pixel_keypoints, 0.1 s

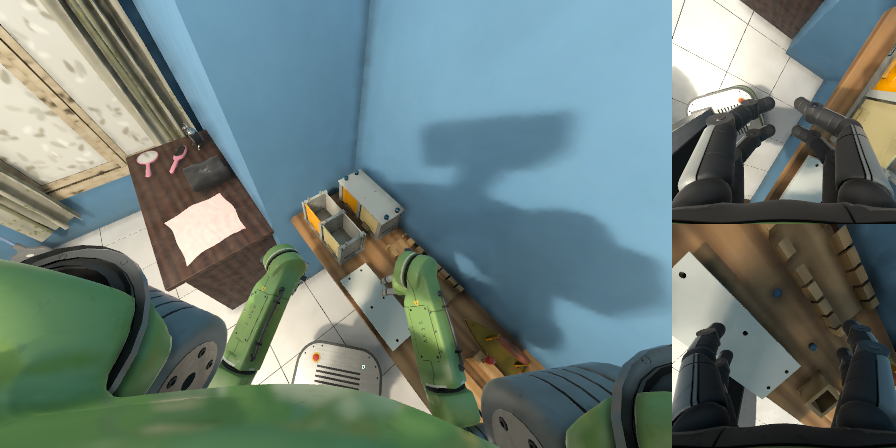R 224 202 711, 21 39 90, 98 -7 -20, 126, tips 18 -74 147, 18 74 147, -18 74 147, -18 -74 147. L -137 174 739, -9 33 94, 43 -84 33, 20, tips 19 18 147, 18 -18 147, -18 -18 147, -18 18 146. Base. Camera 1651, 0 -55 -84

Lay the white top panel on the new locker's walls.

R568587511541601499586593521i500500500m500500500r500500500 L454570500462567502454588498i500499499m500500500r500500500 B500500500
